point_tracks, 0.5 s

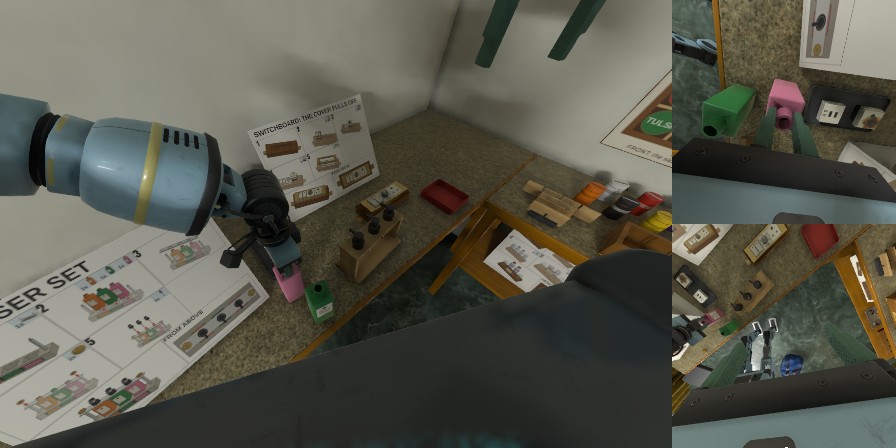R 251 -229 301, 0 64 77, 97 -20 16, 110. L -115 96 509, 0 65 76, -57 -63 53, 22. Base. Head -15 50. Camera 582, 0 -64 -77
0: (608.0, -109.1, 0.209)
1: (482.3, 54.2, 0.290)
2: (563.6, 47.2, 0.312)
10: (272.8, 232.8, 0.417)
11: (279.7, 258.9, 0.520)
12: (288.2, 272.7, 0.497)
base: (0.000, 0.000, 0.000)
head: (-0.261, 0.874)

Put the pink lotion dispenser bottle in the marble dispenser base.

0: (607.9, -108.5, 0.209)
1: (482.2, 54.6, 0.290)
2: (563.5, 47.5, 0.312)
10: (271.2, 228.0, 0.408)
11: (280.8, 259.0, 0.505)
12: (284.8, 265.6, 0.494)
